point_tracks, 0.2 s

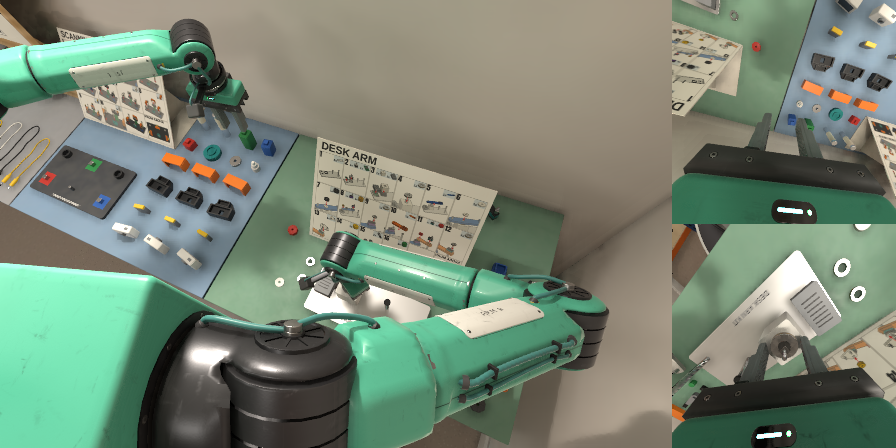R 33 149 911, 10 43 90, -56 -72 41, 48. L -235 -231 856, 11 42 90, -95 -23 22, 37. Base. Camera 968, -11 -42 -90
0: (345.0, 268.1, 0.803)
1: (356.6, 294.8, 0.897)
2: (340.8, 273.1, 0.924)
10: (211.9, 83.4, 0.748)
11: (222.3, 121.0, 0.863)
12: (244.0, 125.1, 0.850)
base: (0.000, 0.000, 0.000)

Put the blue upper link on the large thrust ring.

0: (347.3, 265.7, 0.785)
1: (358.9, 293.1, 0.879)
2: (342.6, 271.1, 0.907)
10: (211.9, 83.5, 0.748)
11: (222.3, 121.0, 0.863)
12: (244.0, 125.1, 0.850)
